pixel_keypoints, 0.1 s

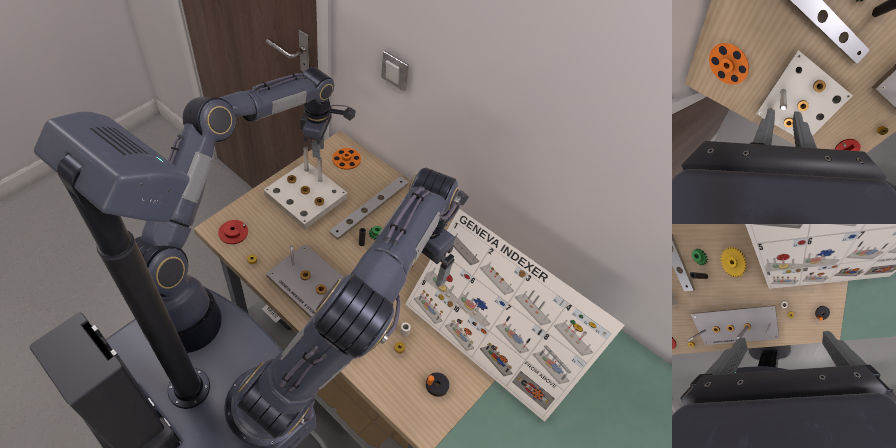R 171 79 1182, -1 62 79, 69 57 -44, 110. L -50 -210 1602, -1 62 79, -27 76 -60, 26. Base. Camera 1292, 0 -61 -79

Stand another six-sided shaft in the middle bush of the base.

R588502500 L481340502479397502484381502 B500500500
